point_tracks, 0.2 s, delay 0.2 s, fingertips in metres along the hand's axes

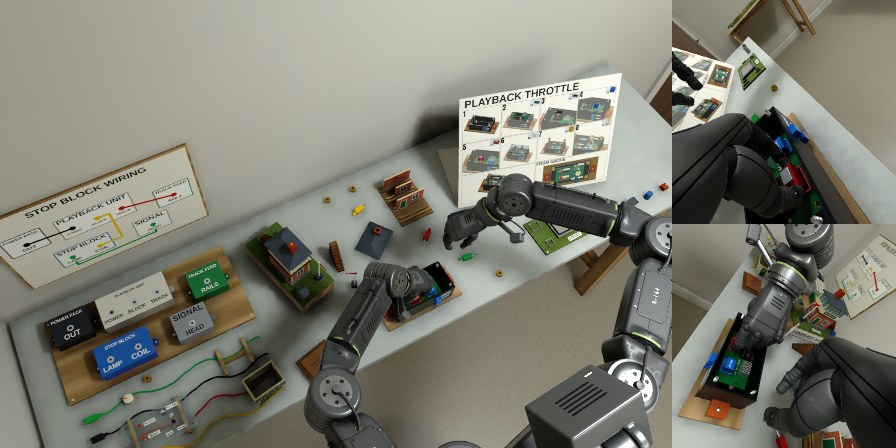R 276 50 1416, 0 49 87, -99 13 -7, 8, tips 13 25 104, 13 54 105, 5 36 63, -8 34 56, -17 33 50. L 187 172 1454, -3 49 87, -88 40 -25, 11, tips 13 -23 104, 13 -54 105, 6 -38 53, -8 -34 48, -18 -34 43. Base. Camera 2256, 2 -49 -87
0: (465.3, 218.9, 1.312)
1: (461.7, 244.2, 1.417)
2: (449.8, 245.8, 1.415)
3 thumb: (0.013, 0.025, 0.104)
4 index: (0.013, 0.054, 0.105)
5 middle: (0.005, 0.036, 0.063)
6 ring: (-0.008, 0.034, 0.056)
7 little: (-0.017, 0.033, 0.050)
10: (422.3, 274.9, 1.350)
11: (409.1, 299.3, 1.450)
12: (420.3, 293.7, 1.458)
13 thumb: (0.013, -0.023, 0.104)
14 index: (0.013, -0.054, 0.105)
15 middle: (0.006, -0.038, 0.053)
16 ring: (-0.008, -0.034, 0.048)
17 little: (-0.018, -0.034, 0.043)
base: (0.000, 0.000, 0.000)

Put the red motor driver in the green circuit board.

0: (465.2, 218.9, 1.312)
1: (461.7, 244.1, 1.417)
2: (449.8, 245.8, 1.415)
4 index: (0.012, 0.054, 0.105)
5 middle: (0.005, 0.036, 0.062)
6 ring: (-0.008, 0.034, 0.055)
7 little: (-0.018, 0.032, 0.049)
10: (421.9, 276.4, 1.358)
11: (410.5, 299.8, 1.459)
12: (417.7, 296.1, 1.464)
13 thumb: (0.014, -0.035, 0.101)
14 index: (0.015, -0.043, 0.101)
15 middle: (0.006, -0.038, 0.052)
16 ring: (-0.008, -0.034, 0.047)
